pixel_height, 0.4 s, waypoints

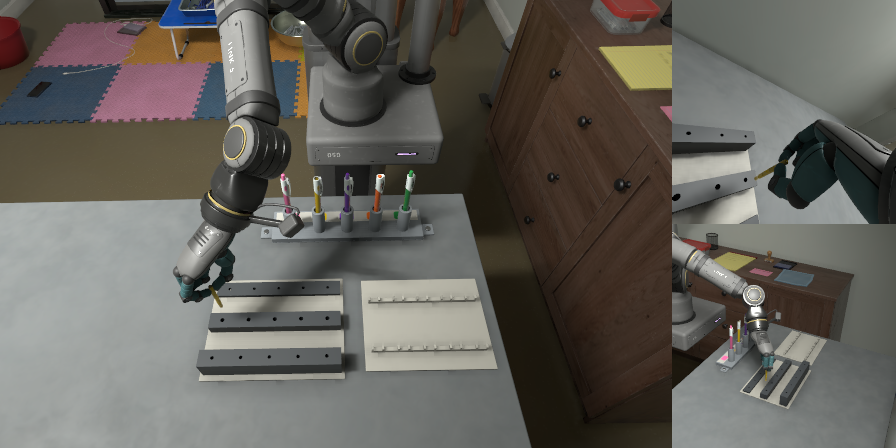R -182 503 278, -7 99 -7, -74 -10 -67, 0, tips 15 30 90, 16 45 91, 5 36 58. Base. Camera 602, -1 79 62, 100 2 0

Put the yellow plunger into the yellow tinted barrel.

R267195183501494500501t500502499i500498499m500500501 B500500500
